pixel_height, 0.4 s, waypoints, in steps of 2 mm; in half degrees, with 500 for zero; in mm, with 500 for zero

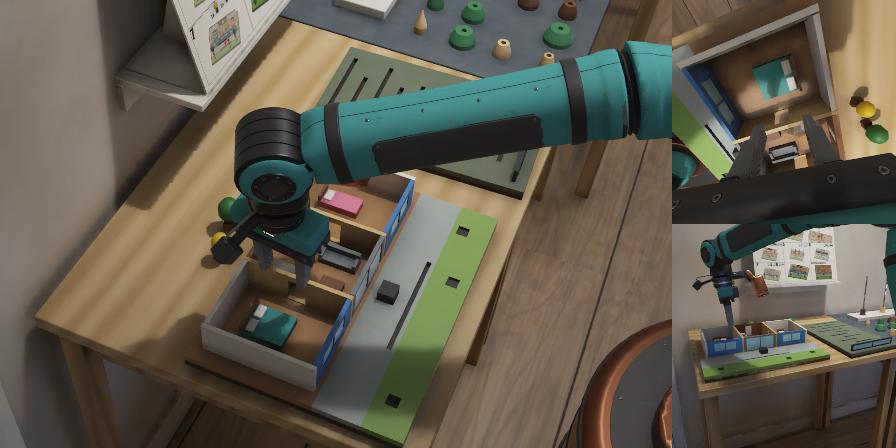R -20 958 759, 6 99 10, -87 0 49, 44. Camera 1830, 4 75 66, 100 -5 0

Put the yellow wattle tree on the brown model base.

R218217424516517489500
